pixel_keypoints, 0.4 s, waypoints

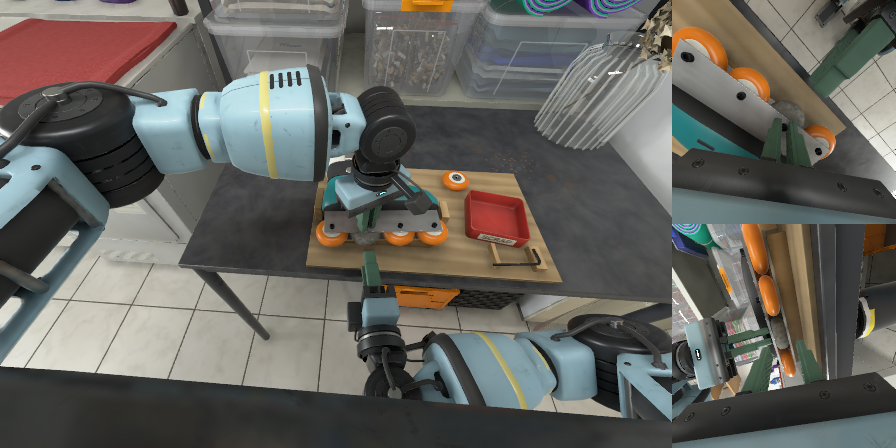R 59 75 475, -4 -72 69, -1 69 72, 34. L 59 -2 498, 0 59 81, -89 37 -26, 9. Base. Camera 1207, 0 -58 -81

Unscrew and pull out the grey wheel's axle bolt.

R541659500 L537429501529504498530491506 B500500500
